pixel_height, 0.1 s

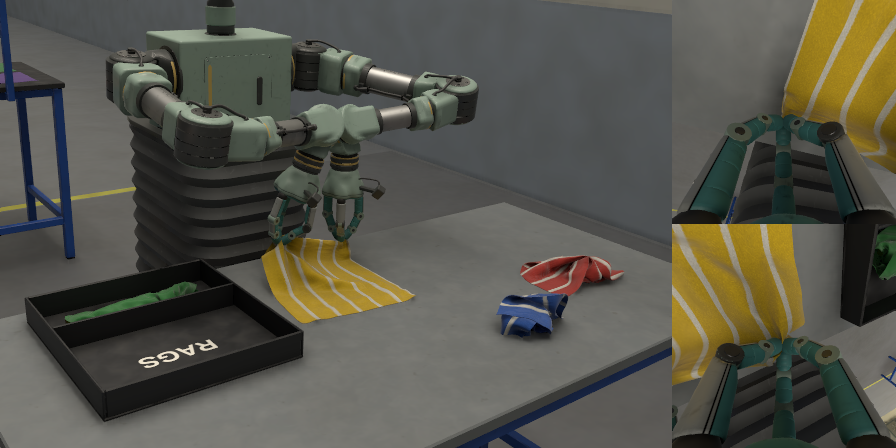R -92 572 1487, -33 94 -9, -94 -31 17, 0, tips 0 -10 145, 6 2 145, -7 4 146. L 35 601 1595, 0 100 0, -10 0 -99, 0, tips 0 7 146, 6 -5 147, -6 -4 147. Base. Camera 655, 1 34 94, 100 -4 0

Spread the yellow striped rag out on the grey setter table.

R280242072502500500525t500521487i472485475m529483474 L342235049500499500533t500475483i470519473m530518473 B500500500
